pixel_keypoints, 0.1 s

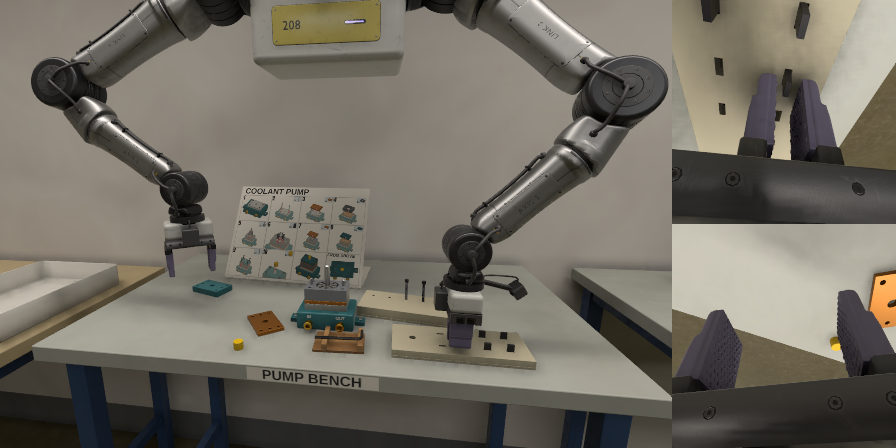R -319 94 780, 1 98 20, 89 -10 45, 72. L 229 211 656, 0 98 21, -17 21 -96, 15. Base. Camera 1240, -1 -98 -21

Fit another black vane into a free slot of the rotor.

R351482500 L625577500621672511620663489 B500500500
